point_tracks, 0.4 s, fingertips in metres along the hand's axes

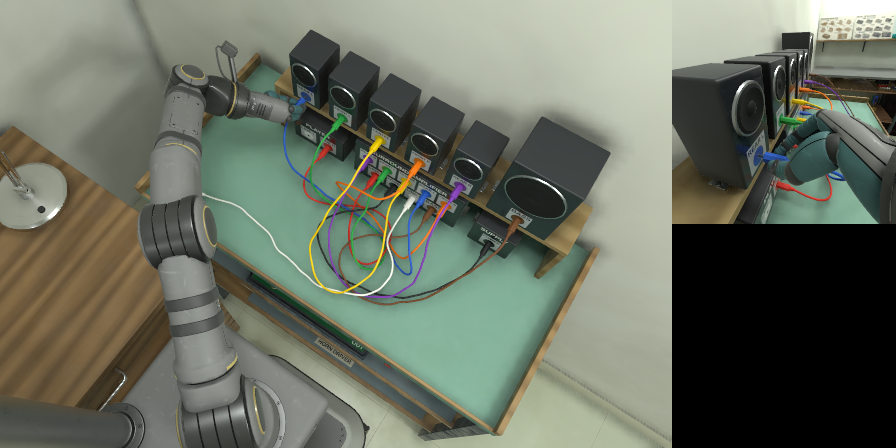R -74 -227 1050, 46 -25 85, 80 54 -27, 1, tips 12 29 104, 13 49 105, 6 38 53. Base. Camera 1062, 0 -38 -92
0: (259.9, 108.3, 0.948)
1: (291.9, 100.9, 1.053)
2: (300.6, 106.2, 1.047)
3 thumb: (0.012, 0.029, 0.104)
4 index: (0.013, 0.049, 0.105)
5 middle: (0.006, 0.038, 0.053)
base: (0.000, 0.000, 0.000)

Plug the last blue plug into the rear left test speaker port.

0: (262.5, 105.9, 0.950)
1: (294.4, 98.8, 1.055)
2: (302.6, 103.8, 1.049)
3 thumb: (0.015, 0.041, 0.100)
4 index: (0.015, 0.037, 0.101)
